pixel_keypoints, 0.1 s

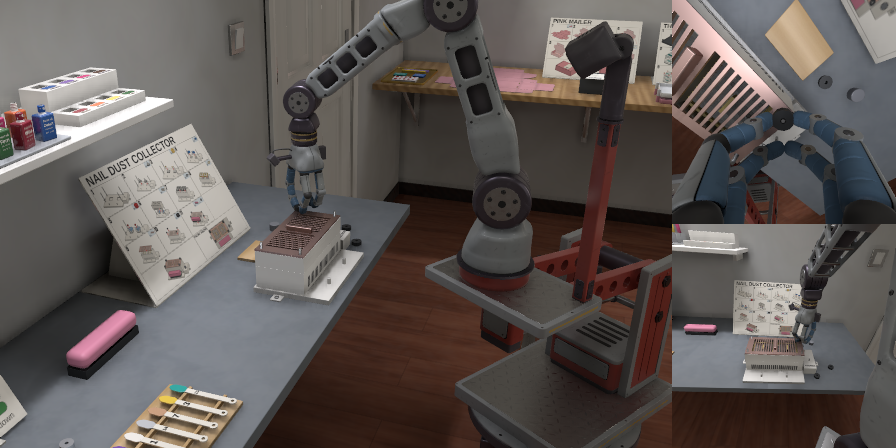R -71 -47 1680, 1 92 40, -49 -35 80, 18, tips 18 -18 146, 18 17 146, -18 7 143, -18 -7 143. Base. Camera 1530, 0 -92 -40

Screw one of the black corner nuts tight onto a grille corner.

R469397495470474498470468492t501511496i500486495m500496498r500504498
